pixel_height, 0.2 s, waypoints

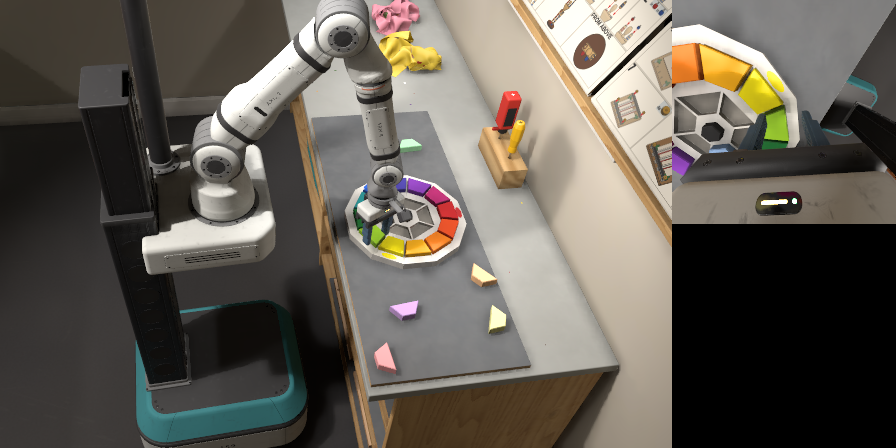R 173 1235 1103, 0 100 -1, -79 -1 -61, 50. Base. Camera 1311, 4 74 68, 100 -6 0

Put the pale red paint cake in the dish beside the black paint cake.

R377252079500509500500 B500500500
